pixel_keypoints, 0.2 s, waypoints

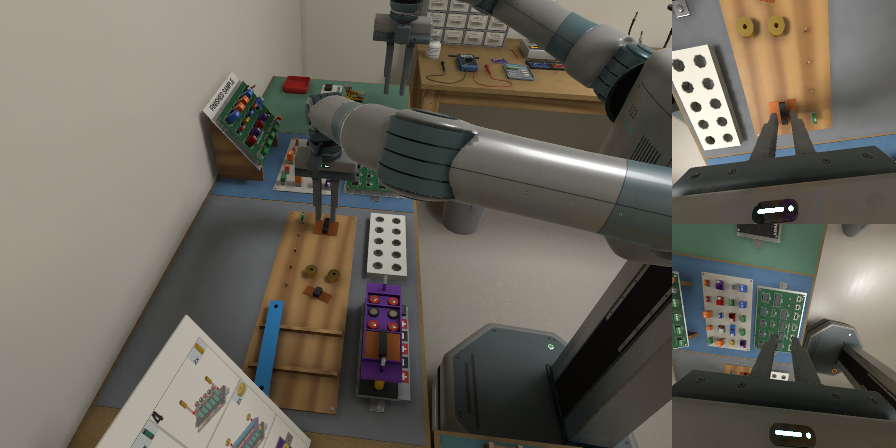R 146 -339 1039, -3 75 66, 99 10 -6, 28. L -23 -21 966, -2 75 66, -99 -10 7, 23. Base. Camera 669, 3 -75 -67

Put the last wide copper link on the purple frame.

R563223499 L489423502480485502498488502 B500500500
